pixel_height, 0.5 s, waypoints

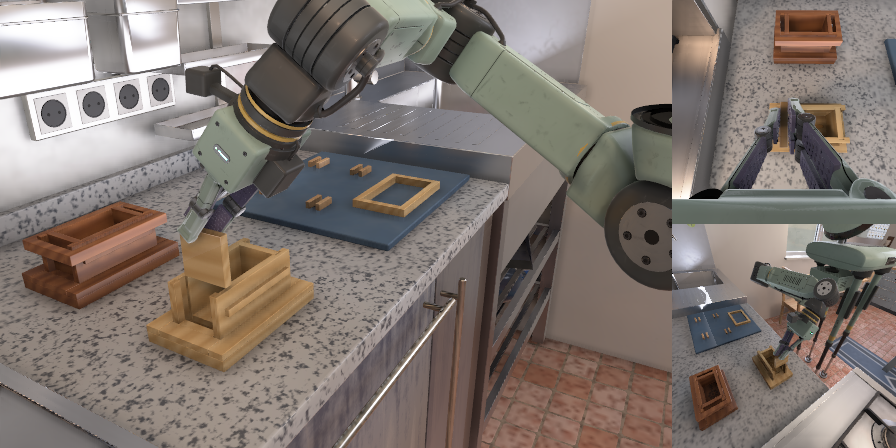R -141 230 533, -55 78 32, 51 1 86, 9. Base. Camera 375, -1 40 92, 100 1 0

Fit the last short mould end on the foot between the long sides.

R192231133501500501492 B500500500
